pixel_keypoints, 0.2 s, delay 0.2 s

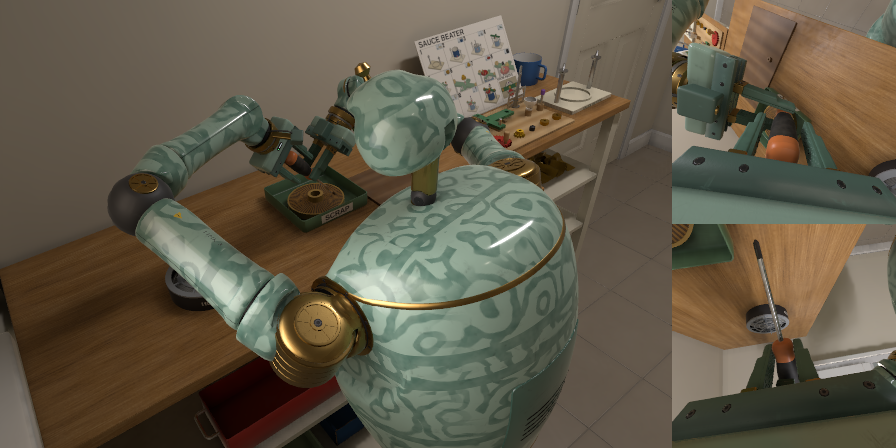R -60 -116 1150, -52 86 0, 68 41 -61, 26. L -77 -125 1123, 50 35 80, -43 89 -12, 50. Base. Camera 797, -6 -80 -59

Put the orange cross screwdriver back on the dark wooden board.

R500353500470419493475424507 L426368485453430487467387487 B500500500
